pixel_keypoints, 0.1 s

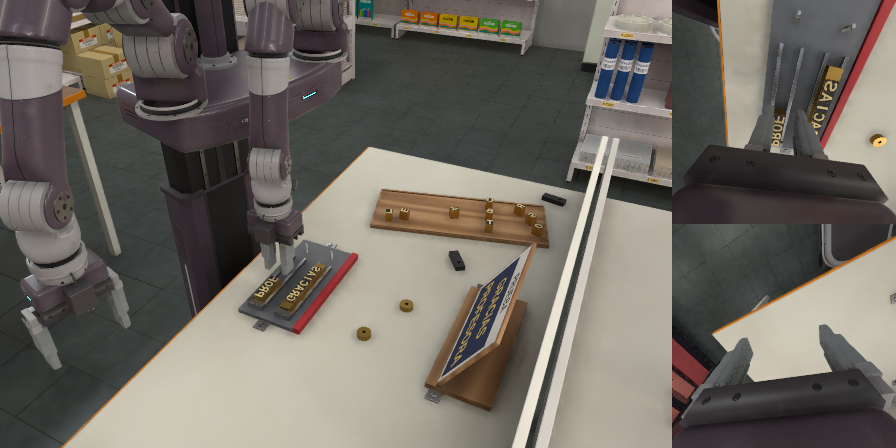R -352 160 798, 2 82 57, 68 -43 59, 94. L -112 78 1106, 2 82 57, 89 25 -39, 29. Base. Camera 751, -2 -82 -57

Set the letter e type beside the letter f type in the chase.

R228569500214700500289635500 L456468519470547519449537519 B500500500
